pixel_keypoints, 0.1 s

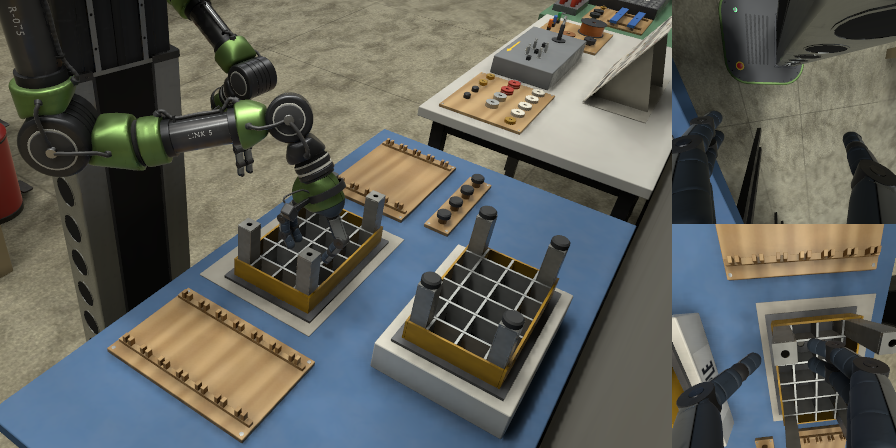R -44 39 1076, -14 77 62, -84 -43 34, 50, tips 0 -34 145, 12 33 147, -12 33 147. L -252 -165 1430, -17 75 65, -68 -56 47, 126, tips 0 75 145, 12 -74 147, -12 -74 147. Base. Camera 822, 9 -80 -60

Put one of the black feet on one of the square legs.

R485430485494530485457502487t500497500i500502500m500502500 L393323500371367500409416500
